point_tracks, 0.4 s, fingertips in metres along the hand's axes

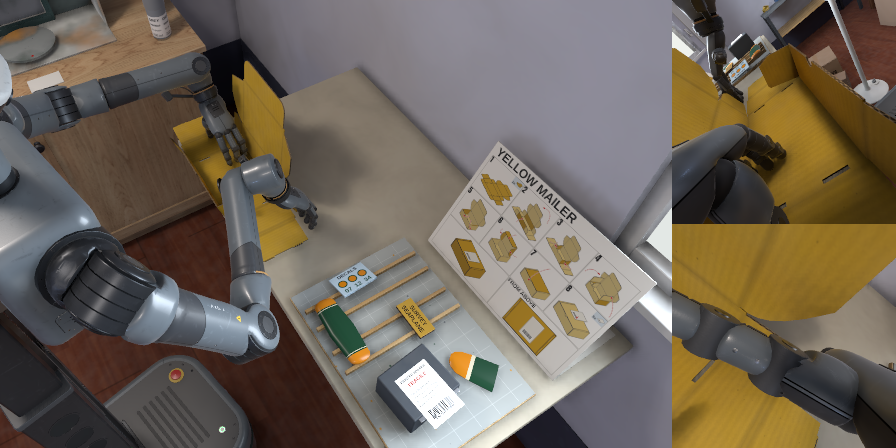R -127 -7 1409, -27 68 68, 82 -21 53, 91, tips 123 0 31, 29 106 123, 6 108 124, -18 107 121. L -311 -211 1576, 2 58 81, -61 -64 47, 96, tips 17 13 122, 29 -106 123, 6 -106 125, -18 -107 121. Base. Camera 2019, 0 -59 -81
0: (293.9, 184.2, 1.328)
1: (262.8, 224.8, 1.380)
2: (302.2, 215.4, 1.439)
3 thumb: (0.123, 0.000, 0.031)
4 index: (0.029, 0.106, 0.123)
5 middle: (0.006, 0.108, 0.124)
6 ring: (-0.018, 0.107, 0.121)
10: (212.4, 113.3, 1.478)
11: (209.9, 133.7, 1.603)
12: (232.1, 158.1, 1.549)
13 thumb: (0.017, 0.013, 0.122)
14 index: (0.029, -0.106, 0.123)
15 middle: (0.006, -0.106, 0.125)
16 ring: (-0.018, -0.107, 0.121)
base: (0.000, 0.000, 0.000)

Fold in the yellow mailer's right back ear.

0: (278.2, 194.1, 1.319)
1: (246.1, 231.5, 1.376)
2: (287.4, 225.5, 1.429)
4 index: (0.029, 0.107, 0.123)
5 middle: (0.006, 0.103, 0.127)
10: (213.3, 114.9, 1.483)
11: (209.7, 134.4, 1.607)
12: (232.2, 159.3, 1.555)
13 thumb: (0.017, 0.012, 0.122)
14 index: (0.029, -0.106, 0.124)
15 middle: (0.006, -0.102, 0.125)
